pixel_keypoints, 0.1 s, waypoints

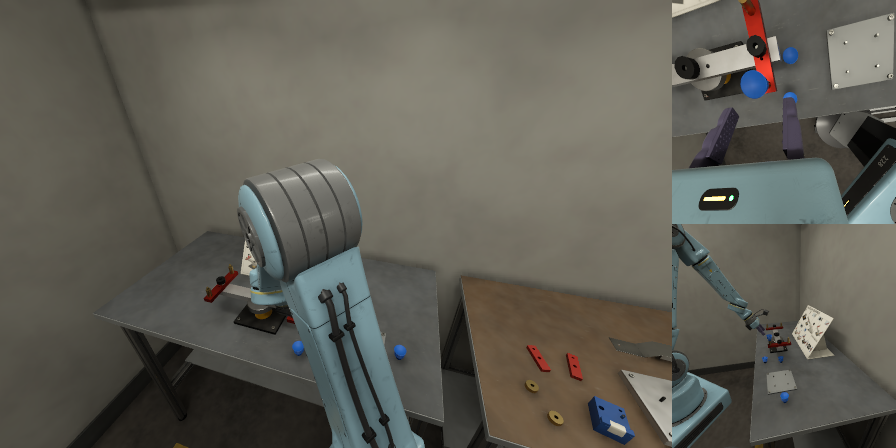R -104 214 704, 15 47 87, 96 15 -24, 55. Base. Camera 746, 0 -87 -50

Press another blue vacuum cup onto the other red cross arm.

R451634489451639491478650491 B500500500
